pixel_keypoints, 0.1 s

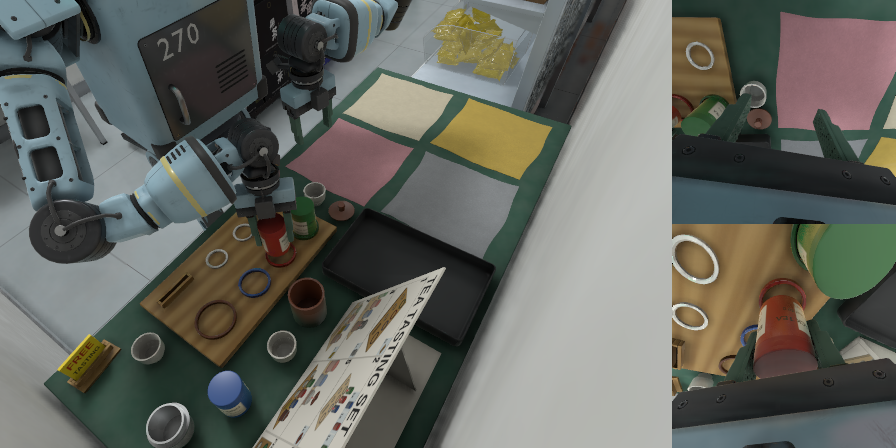R -125 26 803, 8 80 60, 99 -14 5, 53. L -51 -213 893, 5 62 78, 73 -56 39, 75. Base. Camera 729, -4 -62 -78

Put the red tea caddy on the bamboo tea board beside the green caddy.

R428450514423526513456520512 L471287500 B500500500
